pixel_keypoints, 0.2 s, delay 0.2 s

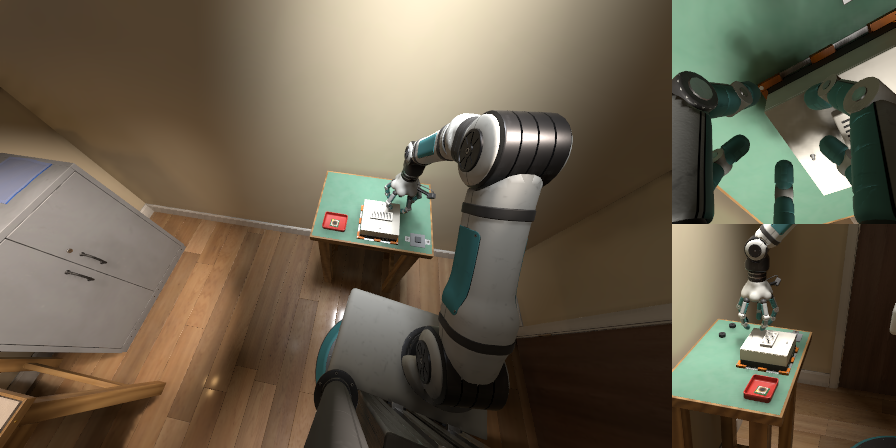R 255 -90 909, -1 51 86, -100 -5 2, 67, tips 0 -43 147, 37 -12 146, 24 33 146, -24 33 147, -37 -12 147. Camera 834, 0 -51 -86

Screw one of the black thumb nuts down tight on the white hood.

R586422554583451551569453545t500515500i489503500m493491500r507490500l511504500
